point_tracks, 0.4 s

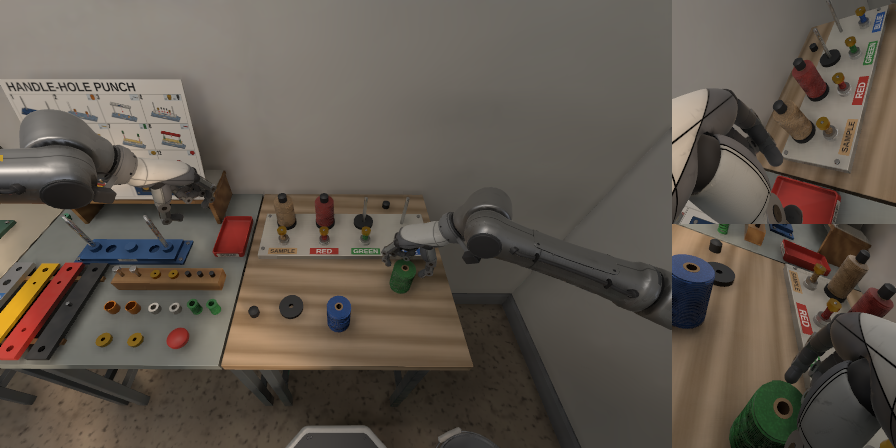R 165 107 675, -6 75 65, -90 -32 29, 42, tips 12 11 130, 16 91 131, 7 47 80, -11 44 71. L -301 -24 594, 0 67 74, -71 52 -47, 24, tips 15 -23 122, 17 -79 124, 7 -47 80, -11 -43 71. Base. Head 0 48. Camera 650, 0 -67 -74
0: (415.9, 231.0, 0.597)
1: (416.4, 272.5, 0.667)
2: (391.2, 263.2, 0.684)
3: (0.012, 0.011, 0.130)
4: (0.016, 0.091, 0.131)
5: (0.007, 0.047, 0.080)
6: (-0.011, 0.044, 0.071)
10: (166.8, 165.1, 0.505)
11: (182.3, 217.1, 0.584)
12: (201.9, 206.7, 0.604)
13: (0.015, -0.023, 0.122)
14: (0.017, -0.079, 0.124)
15: (0.007, -0.047, 0.080)
16: (-0.011, -0.043, 0.071)
base: (0.000, 0.000, 0.000)
head: (-0.002, 0.837)

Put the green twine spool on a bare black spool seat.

0: (415.3, 232.5, 0.600)
1: (415.1, 273.3, 0.671)
2: (391.5, 264.5, 0.687)
3: (0.014, 0.014, 0.127)
4: (0.016, 0.087, 0.128)
10: (166.7, 165.1, 0.505)
11: (182.3, 217.2, 0.584)
12: (202.0, 206.6, 0.604)
